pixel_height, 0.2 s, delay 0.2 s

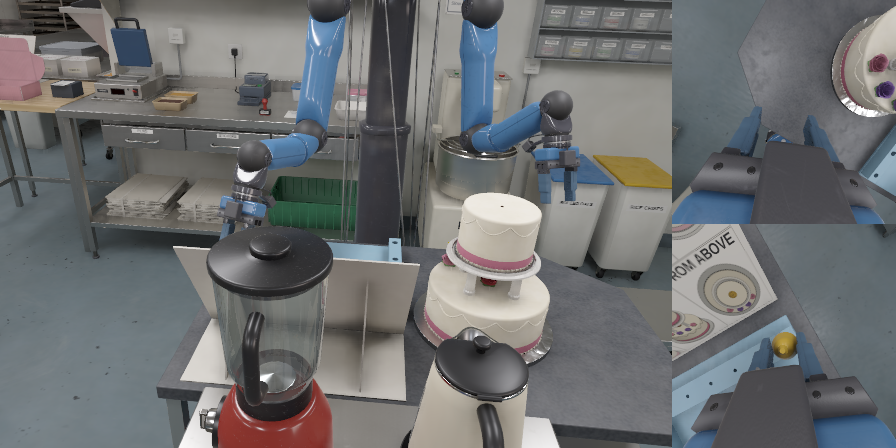R -217 580 1011, -20 88 -42, -91 0 42, 35. L 566 485 1165, 10 94 -34, -96 -1 -29, 62. Base. Camera 696, 1 44 90, 100 -3 0

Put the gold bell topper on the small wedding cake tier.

R239216208503485500485 B500500500
